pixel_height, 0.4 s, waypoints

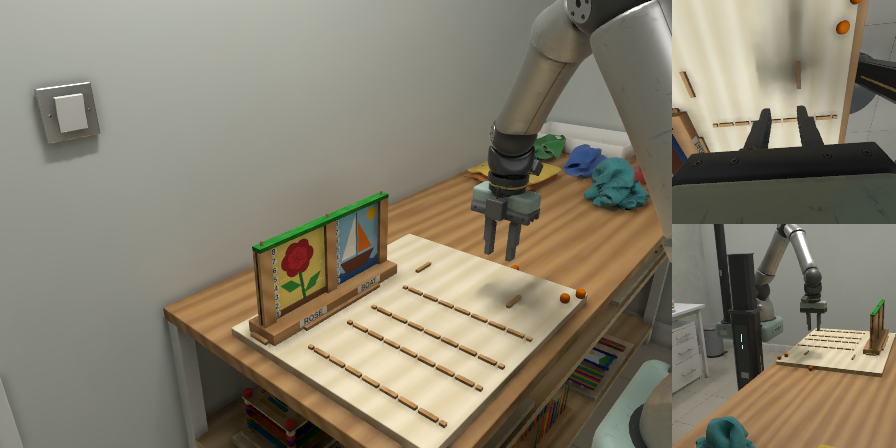R 298 461 911, 0 100 0, 73 0 -68, 32. Base. Camera 593, -1 40 92, 100 2 0

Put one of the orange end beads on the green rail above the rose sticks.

R567279067500500500500 B500500500
